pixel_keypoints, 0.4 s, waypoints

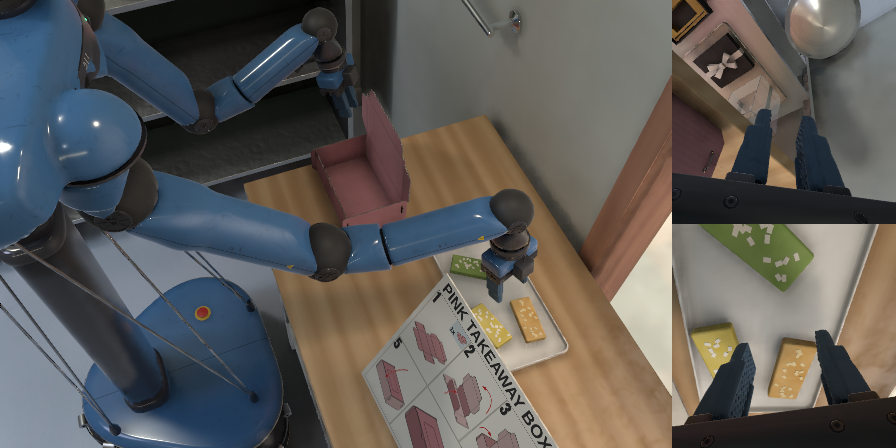R 331 117 1263, 18 62 77, 80 -55 26, 55. L 29 -274 1541, 28 64 72, 42 -76 50, 25. Base. Camera 1178, -3 -56 -83

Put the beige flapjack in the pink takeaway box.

R697558479675629479714614466 B500500500
